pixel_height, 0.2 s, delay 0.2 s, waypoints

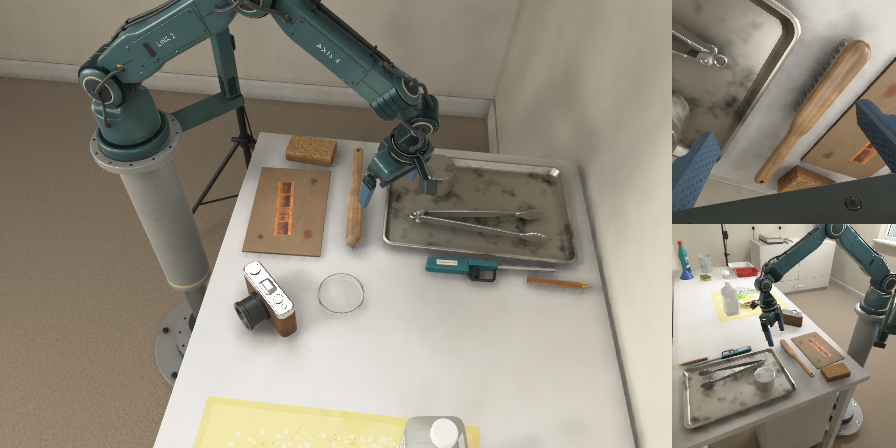R 100 759 704, -16 97 20, -80 0 -60, 110. Camera 883, 0 78 63, 100 0 0

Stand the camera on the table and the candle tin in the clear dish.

R419160121493500494501
